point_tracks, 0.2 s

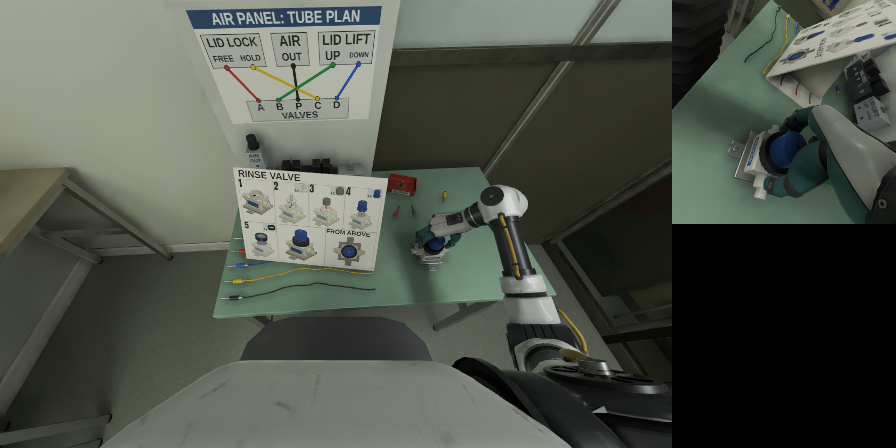R 308 64 702, 0 56 83, -99 -8 6, 67, tips 15 6 124, 24 88 126, 6 87 126, -10 40 66, -21 39 59. Base. Camera 1533, 0 -56 -83
0: (449.1, 221.6, 0.603)
1: (447.4, 244.6, 0.699)
2: (419.1, 242.1, 0.705)
3: (0.015, 0.006, 0.124)
4: (0.024, 0.088, 0.126)
5: (0.006, 0.087, 0.126)
6: (-0.010, 0.040, 0.066)
7: (-0.021, 0.039, 0.059)
base: (0.000, 0.000, 0.000)

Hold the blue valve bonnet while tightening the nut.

0: (449.1, 221.6, 0.603)
1: (446.1, 244.6, 0.700)
2: (420.3, 242.3, 0.705)
3: (0.015, 0.010, 0.124)
4: (0.024, 0.084, 0.126)
5: (0.006, 0.082, 0.126)
